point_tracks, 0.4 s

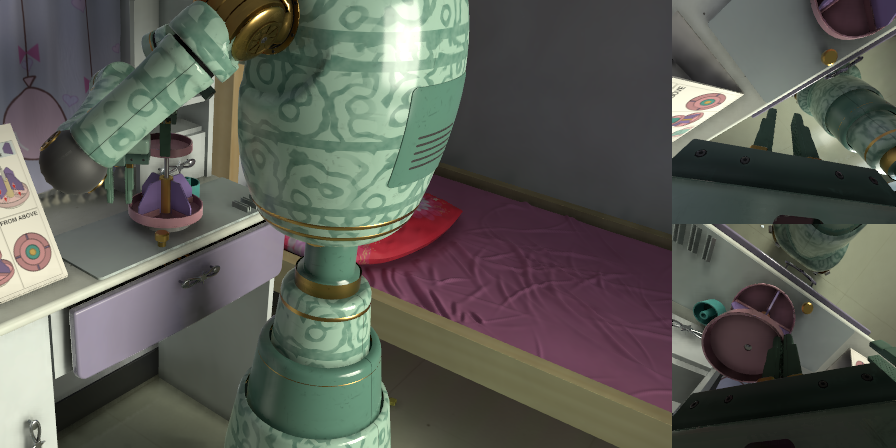R -350 -152 1518, -10 90 43, 16 44 -88, 2. L -405 -53 1387, -10 90 43, 98 2 18, 22. Base. Camera 752, 11 -90 -43
0: (164.4, 91.7, 1.467)
1: (164.5, 146.8, 1.528)
2: (164.0, 150.6, 1.508)
10: (116.9, 134.1, 1.335)
11: (130.3, 195.1, 1.391)
12: (107.0, 194.5, 1.383)
base: (0.000, 0.000, 0.000)

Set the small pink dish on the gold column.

0: (164.6, 106.0, 1.480)
1: (164.7, 160.2, 1.540)
2: (164.3, 163.8, 1.523)
10: (116.8, 134.1, 1.335)
11: (130.3, 195.1, 1.390)
12: (107.0, 194.5, 1.383)
